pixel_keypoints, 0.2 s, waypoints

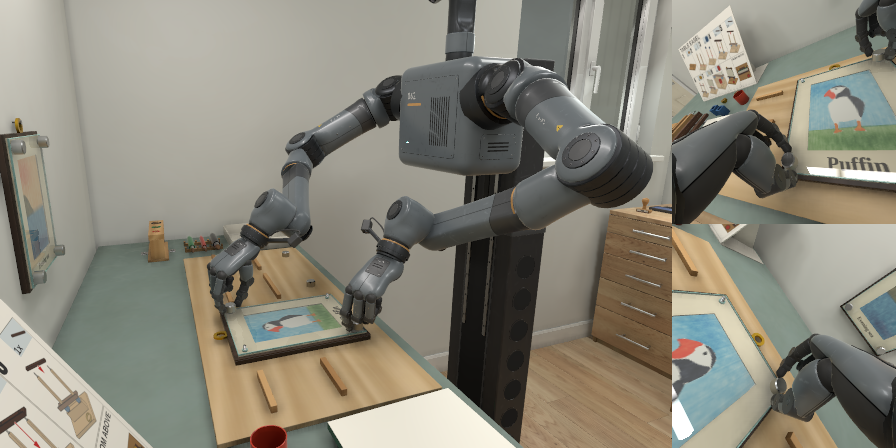R -225 167 929, -13 94 30, -72 11 -68, 13, tips 16 26 123, 25 67 124, 6 44 68, -13 40 60. L 45 189 851, -10 94 34, 60 -22 77, 13, tips 16 -25 123, 25 -67 125, 6 -43 69, -13 -40 61. Base. Camera 425, 0 -97 -23

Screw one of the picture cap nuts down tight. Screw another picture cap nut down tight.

R409541504397614500389619498t501505500i500497500m500500507r500500506 L543565498525639501521649502t501495500i500504500m500499505r500500505 B500500500
